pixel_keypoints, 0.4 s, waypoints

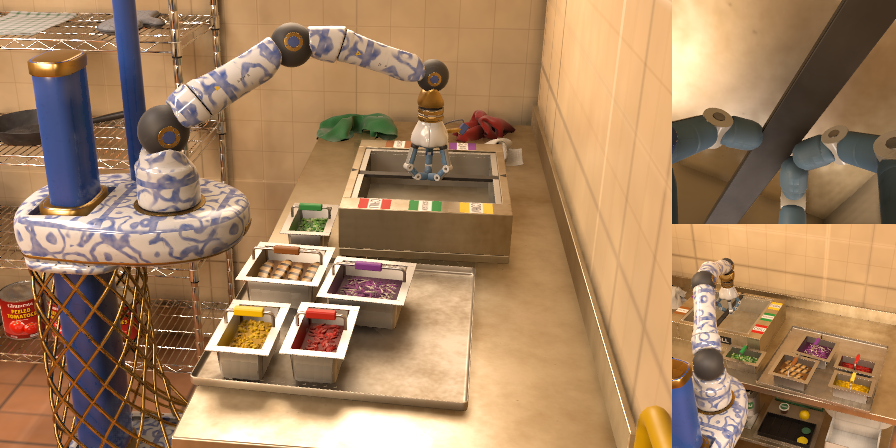R 218 -106 2044, 0 91 40, -13 40 -91, 18, tips 0 -24 132, 7 12 128, -7 12 128. Base. Camera 814, -1 -92 -40

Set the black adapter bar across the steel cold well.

R592361500591417525589452474t500446515i562528519m437528519 B500500500
